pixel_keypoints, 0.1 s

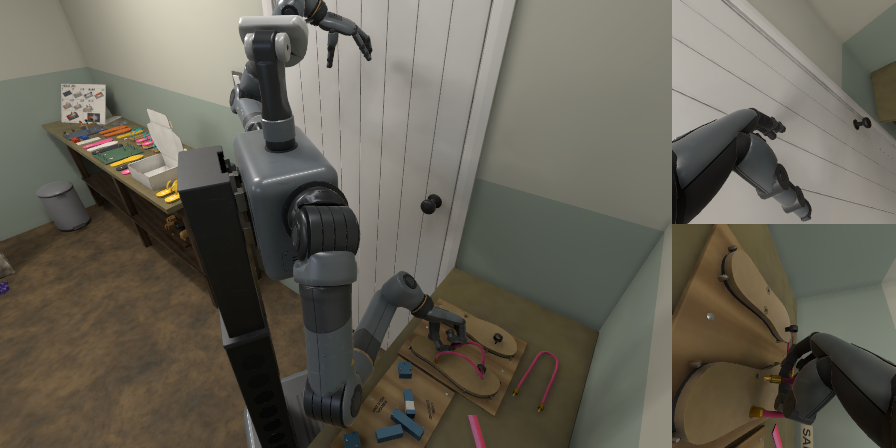R 308 334 893, 22 97 -6, 97 -21 14, 0, tips 17 36 108, 25 54 110, 6 44 66, -13 42 59. L 38 -495 1018, 22 61 76, -98 16 15, 96, tips 17 13 122, 29 -106 123, 6 -107 125, -18 -107 121. Base. Camera 848, -3 -81 -58

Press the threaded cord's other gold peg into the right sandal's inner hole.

R604622506613690503619688502t501504499i500496498m500500500r500500500 L503189500 B500500500
